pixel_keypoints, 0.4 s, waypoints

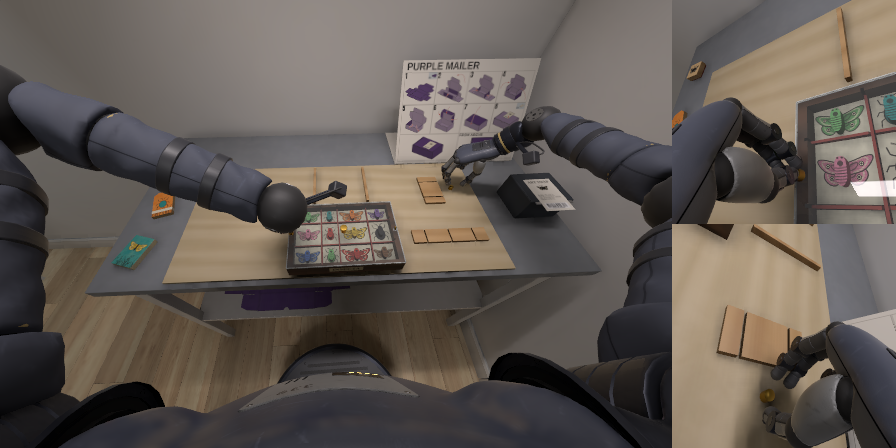R 367 -131 684, 0 58 81, -95 -25 18, 25, tips 15 26 124, 24 67 125, 6 67 125, -10 40 66, -21 39 59. L -112 8 543, 0 58 82, 45 73 -52, 0, tips 15 -44 124, 24 -52 125, 6 -52 125, -10 -41 57, -21 -41 52. Base. Camera 523, 0 -58 -81

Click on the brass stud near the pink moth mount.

R634393525621443523609439520t500504500i500495500m500494500r500500500l500500499 L436447476450506476446494484t500511500i500490501m501490500r500501504l500500502
